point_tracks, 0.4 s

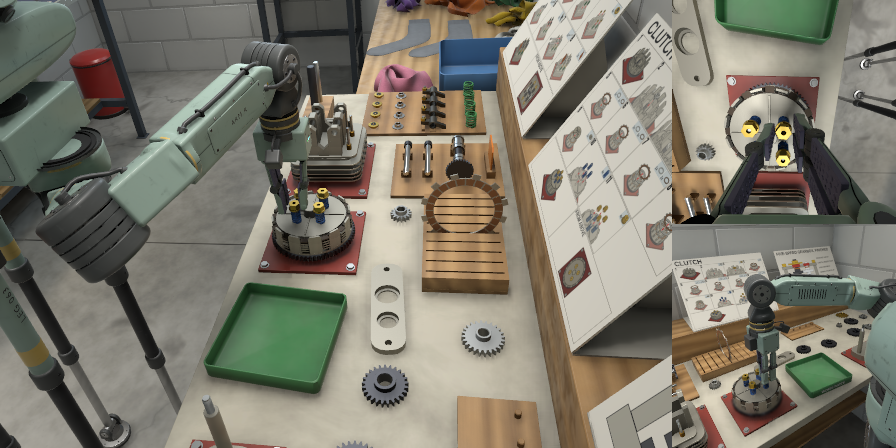R -76 -44 1007, 9 79 61, -99 -1 15, 23. Base. Camera 691, -9 -79 -61
0: (282.1, 138.4, 0.933)
1: (304.0, 197.9, 1.003)
2: (280.1, 198.0, 1.010)
base: (0.000, 0.000, 0.000)

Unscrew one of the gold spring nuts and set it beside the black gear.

0: (281.9, 138.6, 0.933)
1: (297.3, 204.0, 0.991)
2: (286.8, 192.4, 1.022)
